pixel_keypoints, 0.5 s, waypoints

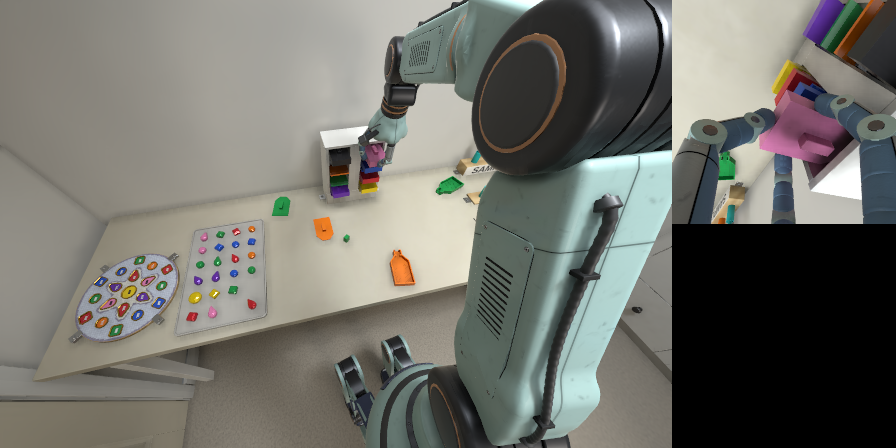R 121 -187 648, -5 46 89, -22 -87 44, 47, tips 0 -17 147, 34 18 151, -34 19 151. Base. Camera 612, 0 -61 -79

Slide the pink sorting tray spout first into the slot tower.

R550342516542407519537386508t500501496i493498499m507497499 B500500500
